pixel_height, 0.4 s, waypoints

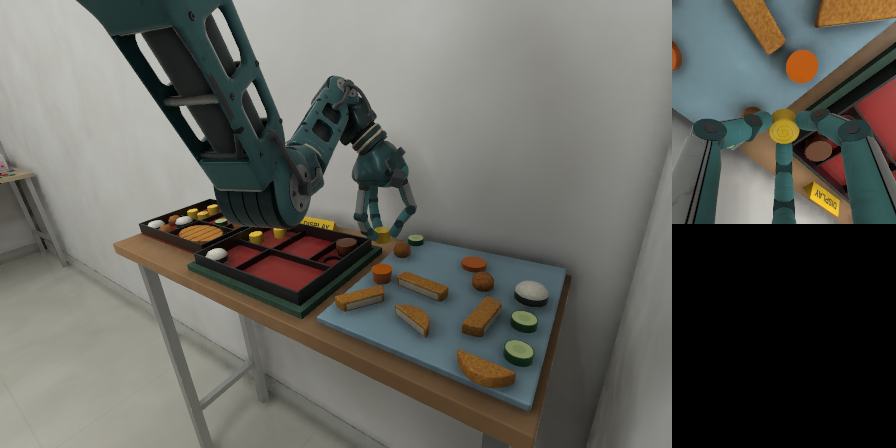R 64 264 601, 0 100 0, -95 0 32, 28, tips 0 -22 152, 19 11 152, -19 11 152. Base. Camera 345, -3 38 92, 100 9 0

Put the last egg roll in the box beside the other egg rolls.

R333217093500454500485t500503499i496498498m503499499 B500500500
